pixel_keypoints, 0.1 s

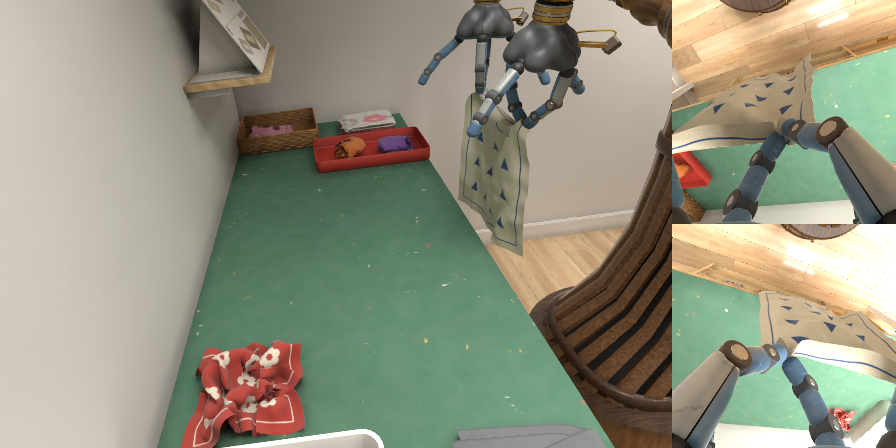R 349 -333 1079, 5 91 41, -37 40 -84, 0, tips 0 -9 178, 140 0 161, 0 11 178, -141 0 161. L 369 -206 873, 3 78 63, 52 52 -68, 0, tips 0 10 179, 153 0 151, 2 -9 175, -140 0 160. Base. Camera 644, -10 -84 -52

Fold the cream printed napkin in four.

R647220505643300502643300508t500504498i500500499m500488493r500500500 L702258507t500495498i500500500m499509495r501500500 B500500500
